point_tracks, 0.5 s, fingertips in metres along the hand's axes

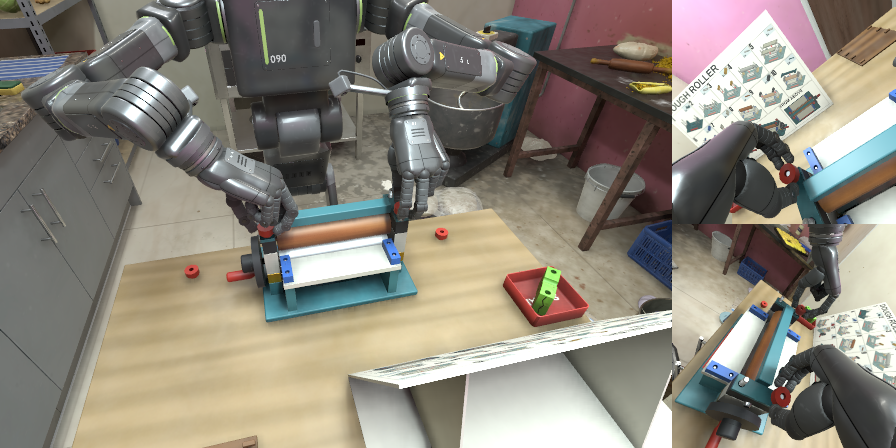R -111 1 574, 1 76 65, 99 -8 7, 22, tips 16 30 124, 24 66 125, 6 68 125, -10 42 58, -22 40 53. L 108 -31 608, 0 77 64, -21 -62 75, 23, tips 15 -28 124, 24 -66 125, 7 -65 124, -10 -42 58, -22 -40 53. Base. Camera 1429, -1 -76 -64
0: (250.0, 154.4, 0.497)
1: (248.6, 224.5, 0.573)
2: (276.0, 222.5, 0.576)
3 thumb: (0.016, 0.030, 0.124)
4 index: (0.024, 0.066, 0.125)
5 middle: (0.006, 0.068, 0.125)
6 ring: (-0.010, 0.042, 0.058)
7 little: (-0.022, 0.040, 0.053)
10: (411.2, 136.1, 0.532)
11: (397.5, 196.6, 0.624)
12: (406.6, 212.0, 0.592)
13 thumb: (0.015, -0.028, 0.124)
14 index: (0.024, -0.066, 0.125)
15 middle: (0.007, -0.065, 0.124)
16 ring: (-0.010, -0.042, 0.058)
17 little: (-0.022, -0.040, 0.053)
base: (0.000, 0.000, 0.000)

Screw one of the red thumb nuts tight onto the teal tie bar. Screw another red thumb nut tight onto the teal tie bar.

0: (249.8, 154.3, 0.497)
1: (255.2, 223.5, 0.575)
2: (270.0, 223.6, 0.574)
3 thumb: (0.017, 0.048, 0.118)
4 index: (0.023, 0.057, 0.123)
5 middle: (0.006, 0.058, 0.122)
6 ring: (-0.010, 0.041, 0.061)
7 little: (-0.021, 0.040, 0.056)
10: (410.5, 136.3, 0.531)
11: (400.6, 199.8, 0.617)
12: (403.7, 208.2, 0.600)
13 thumb: (0.017, -0.048, 0.118)
14 index: (0.023, -0.056, 0.122)
15 middle: (0.005, -0.057, 0.122)
16 ring: (-0.010, -0.040, 0.062)
17 little: (-0.020, -0.039, 0.056)
